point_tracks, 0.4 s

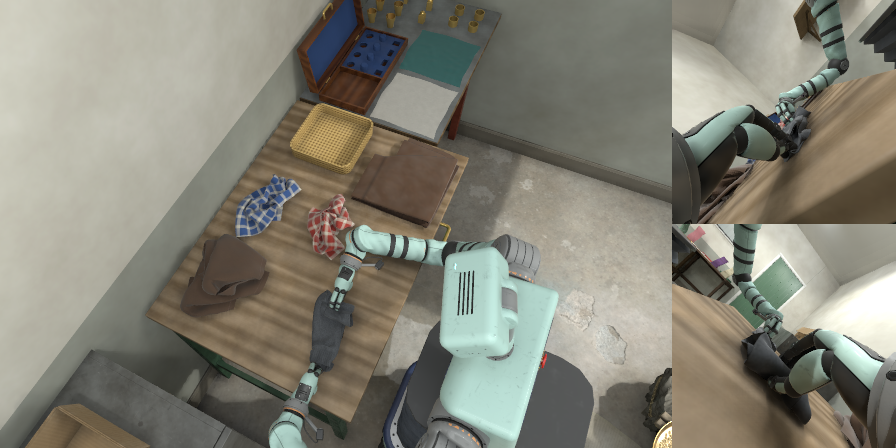R 5 236 1401, -24 88 41, -38 30 -87, 12, tips 13 26 104, 17 51 106, 3 51 106. L -48 400 1319, 26 -18 95, -21 95 23, 0, tips 11 -47 100, 18 -39 104, 2 -39 104. Base. Camera 2148, -5 -50 -86
0: (347.2, 269.4, 1.352)
1: (338.9, 301.7, 1.415)
2: (334.6, 306.7, 1.387)
3: (0.013, 0.026, 0.104)
4: (0.017, 0.051, 0.106)
5: (0.003, 0.051, 0.106)
10: (303.5, 391.6, 1.205)
11: (316.7, 372.4, 1.321)
12: (318.2, 366.0, 1.316)
13: (0.011, -0.047, 0.100)
14: (0.018, -0.039, 0.104)
15: (0.002, -0.039, 0.104)
base: (0.000, 0.000, 0.000)

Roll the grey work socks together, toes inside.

0: (346.6, 271.4, 1.355)
1: (337.4, 304.9, 1.411)
2: (334.8, 307.9, 1.394)
3: (0.013, 0.025, 0.104)
4: (0.017, 0.044, 0.105)
5: (0.003, 0.042, 0.105)
10: (303.5, 391.5, 1.206)
11: (316.8, 372.4, 1.323)
12: (318.2, 366.0, 1.318)
13: (0.017, -0.067, 0.087)
14: (0.015, -0.021, 0.094)
15: (0.004, -0.032, 0.099)
